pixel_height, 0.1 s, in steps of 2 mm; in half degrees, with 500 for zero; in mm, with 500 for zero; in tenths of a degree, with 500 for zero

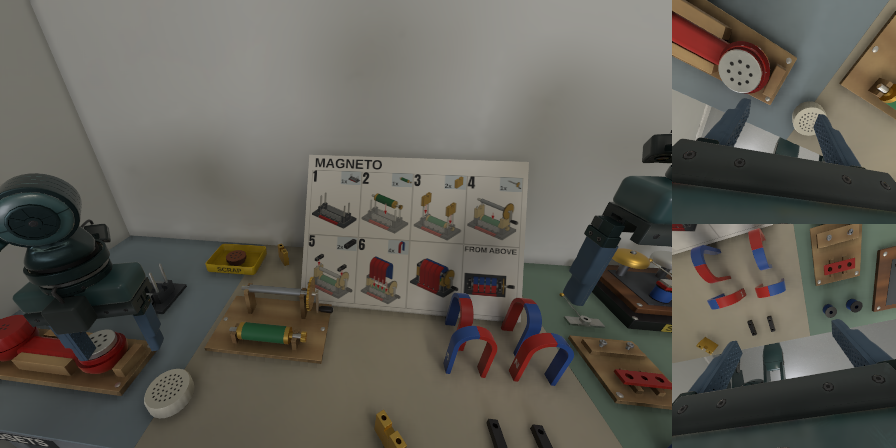R 314 202 211, 0 100 0, 99 0 -12, 110. L -298 329 249, 0 100 1, 99 -1 17, 78. Base. Camera 1232, 0 49 87, 100 0 0

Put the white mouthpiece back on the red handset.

R639295515 L145357448499473499500 B500500500
